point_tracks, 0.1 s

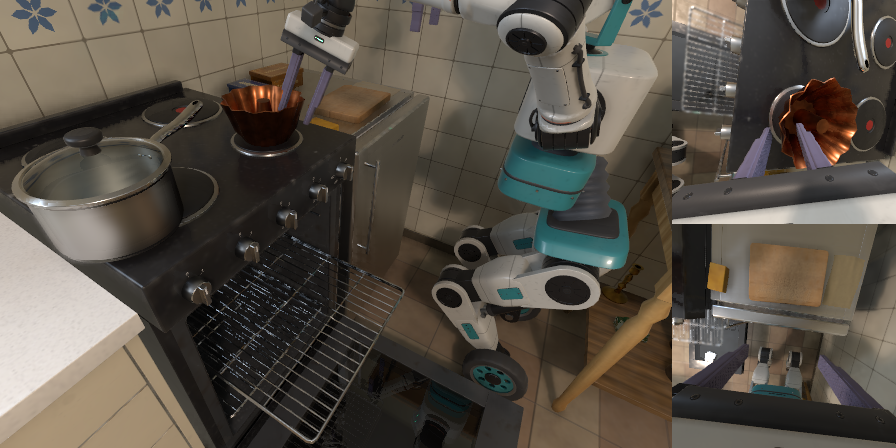R 235 -529 890, -3 78 63, 53 -52 67, 128. L -82 -234 700, -39 66 65, -89 -44 -9, 46. Camera 1246, 3 -78 -63
0: (434.1, -35.6, 0.814)
1: (413.9, 25.5, 0.840)
2: (433.7, 18.5, 0.939)
10: (315.6, 53.0, 0.622)
11: (280.7, 102.4, 0.697)
12: (309.4, 117.5, 0.702)

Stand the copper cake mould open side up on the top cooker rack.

0: (434.1, -35.7, 0.814)
1: (413.9, 25.4, 0.840)
2: (433.8, 18.5, 0.939)
10: (314.1, 57.3, 0.627)
11: (279.6, 105.9, 0.702)
12: (308.1, 120.8, 0.707)
